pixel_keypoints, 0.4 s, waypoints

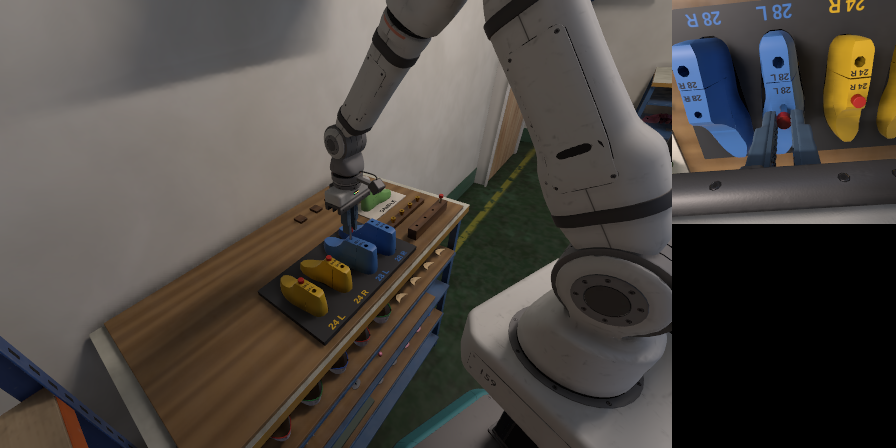R 35 7 755, 7 81 58, -66 48 -58, 12. Base. Camera 589, -8 -81 -58

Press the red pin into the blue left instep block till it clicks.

R511435495520492503506507487 B500500500
